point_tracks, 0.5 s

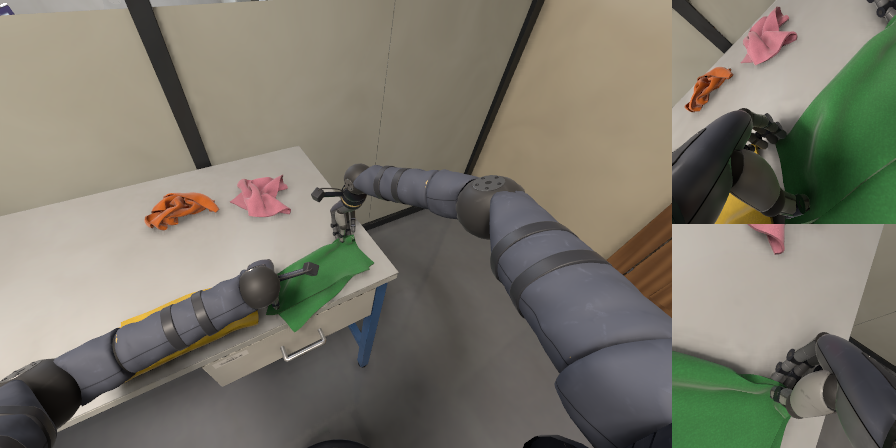R 17 39 809, 7 92 39, -37 -34 87, 2, tips 17 40 124, 24 58 126, 4 57 126, -12 51 122, -27 53 110. L -164 167 690, -2 68 74, 38 68 -62, 76, tips 16 -2 124, 21 -93 125, 4 -93 125, -13 -93 122, -27 -91 109. Base. Head -10 45. Camera 1427, 0 -71 -71
0: (337.9, 197.7, 0.762)
1: (342.1, 237.6, 0.799)
2: (339.2, 234.7, 0.818)
3: (0.017, 0.040, 0.124)
4: (0.024, 0.058, 0.126)
5: (0.004, 0.057, 0.126)
6: (-0.012, 0.051, 0.122)
7: (-0.027, 0.053, 0.110)
10: (262.1, 261.7, 0.602)
11: (275.2, 305.1, 0.660)
12: (266.6, 273.7, 0.720)
13: (0.016, -0.002, 0.124)
14: (0.021, -0.093, 0.125)
15: (0.004, -0.093, 0.125)
16: (-0.013, -0.093, 0.122)
17: (-0.027, -0.091, 0.109)
base: (0.000, 0.000, 0.000)
head: (-0.175, 0.786)

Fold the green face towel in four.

0: (338.0, 197.5, 0.761)
1: (341.7, 237.1, 0.801)
2: (339.1, 234.5, 0.818)
3: (0.016, 0.043, 0.122)
4: (0.021, 0.055, 0.124)
5: (0.004, 0.057, 0.125)
6: (-0.012, 0.056, 0.121)
7: (-0.028, 0.060, 0.110)
10: (262.0, 262.5, 0.600)
11: (275.1, 306.1, 0.659)
12: (266.5, 274.0, 0.719)
13: (0.014, 0.000, 0.124)
14: (0.021, -0.092, 0.125)
15: (0.004, -0.092, 0.125)
16: (-0.013, -0.092, 0.122)
17: (-0.028, -0.094, 0.107)
